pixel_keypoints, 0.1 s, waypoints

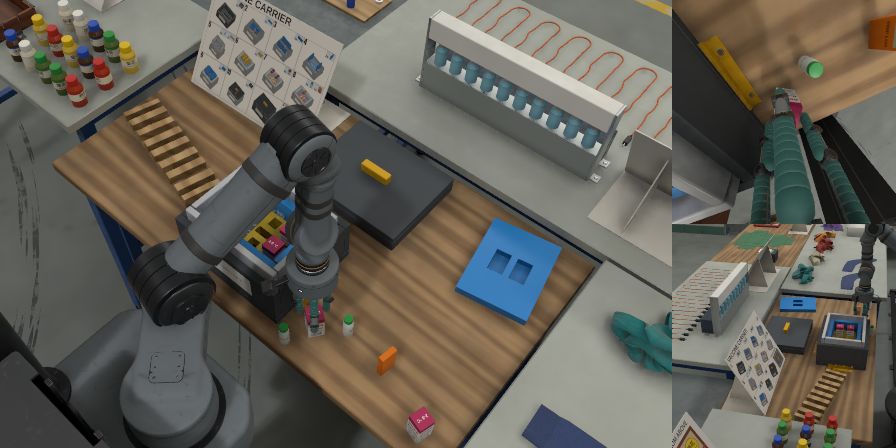R -47 186 1447, -2 59 81, 90 36 -24, 49. Base. Camera 1345, 2 -59 -81

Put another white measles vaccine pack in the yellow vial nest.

R476587499464623499489640500 B500499500
